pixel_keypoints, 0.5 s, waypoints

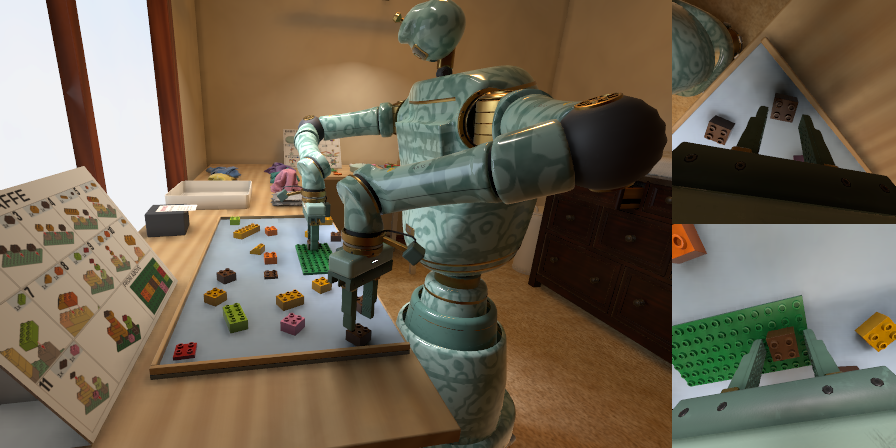R -65 52 995, -3 96 29, -21 -29 93, 48. L 39 155 594, -3 96 29, -68 20 -71, 39. Base. Camera 377, 3 -95 -30

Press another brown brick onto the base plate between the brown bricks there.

R479451498479520498476508498 L526546506510654506532634506
